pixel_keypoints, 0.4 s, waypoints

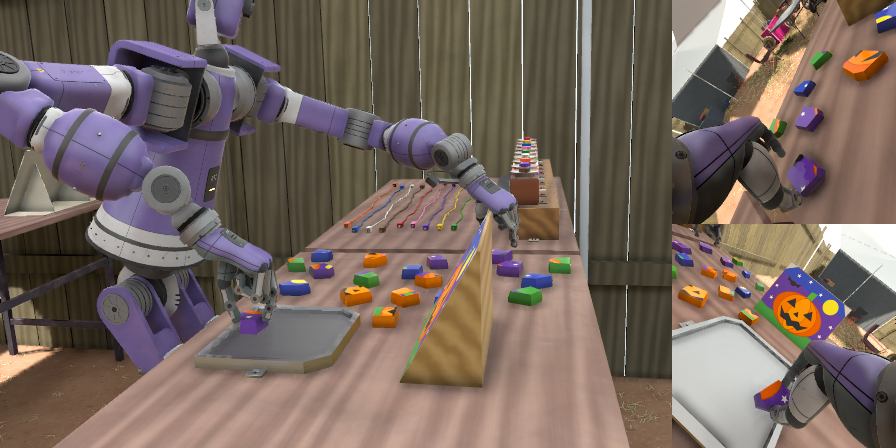R -127 135 1072, 7 98 20, 99 -4 -11, 18, tips 14 24 124, 15 68 125, 6 45 63, -10 42 56. L 362 34 1559, 25 90 34, -63 -12 77, 35, tips 15 -13 124, 15 -81 126, 6 -44 75, -10 -40 66. Base. Camera 1252, -6 -98 -20

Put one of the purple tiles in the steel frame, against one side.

R406529499405644498420644500t502513497i502487497r500500500 L651450500652522499670527502t500500500i500500500m500500500r500500500 B500500500
